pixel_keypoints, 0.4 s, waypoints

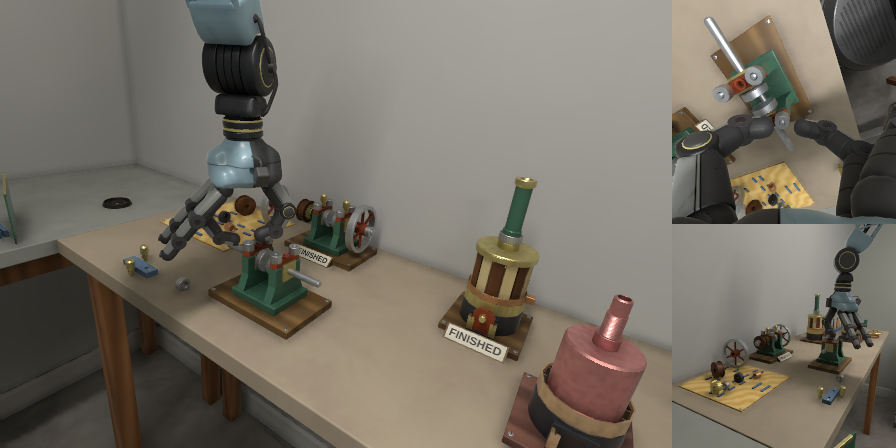R -151 29 648, -6 92 38, -91 11 -40, 23, tips 0 -24 157, 30 124 157, 0 22 160, -30 125 157. Base. Camera 1253, 9 -93 -36

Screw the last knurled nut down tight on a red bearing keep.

R407426488417521504404532493t500506500i500500500m500493500r500500500 B500500500
